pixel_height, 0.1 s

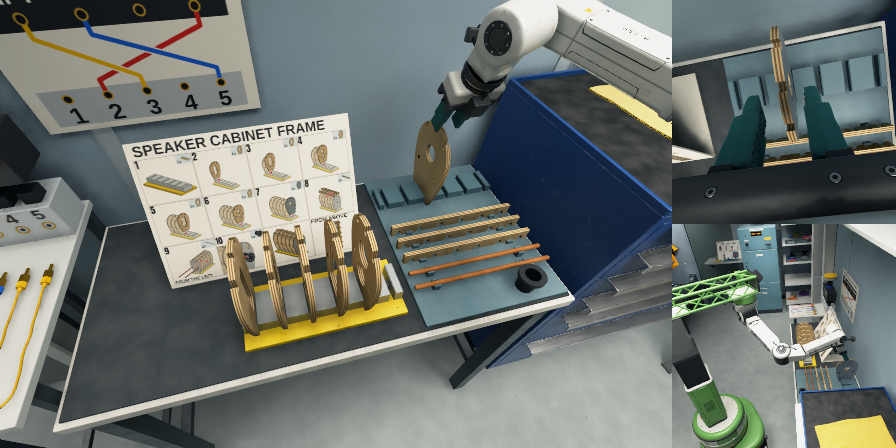R 230 384 598, -10 91 40, 97 1 24, 36. Base. Head -44 50. Camera 626, 0 77 64, 100 0 0

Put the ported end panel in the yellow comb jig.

R442126222
